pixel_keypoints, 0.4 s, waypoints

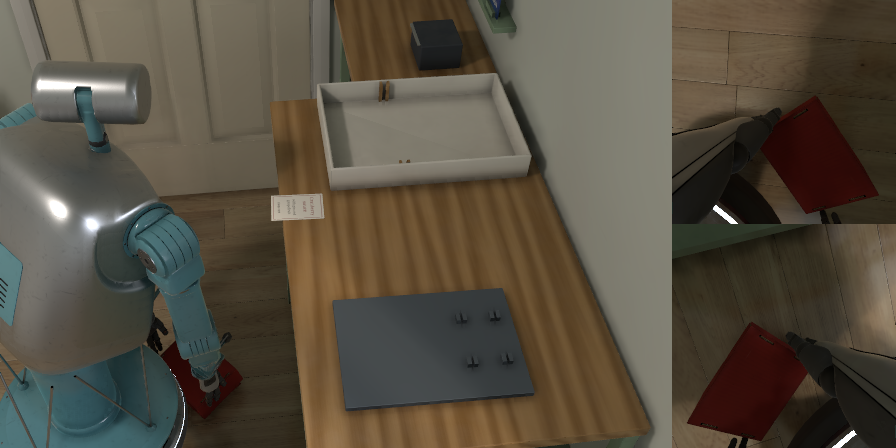R -381 400 2205, -53 -13 84, 30 90 32, 28, tips 56 104 75, 27 143 97, 5 150 106. L -458 348 2252, 70 71 6, 45 -38 -81, 28, tips 55 -104 74, 26 -144 97, 6 -150 106. Base. Camera 2049, 1 -68 -73

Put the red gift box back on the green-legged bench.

R376742500356712500362729500t500500500i500500500m499503496 L304645500338685499333691502t500500501i500501501m498497497 B500500500
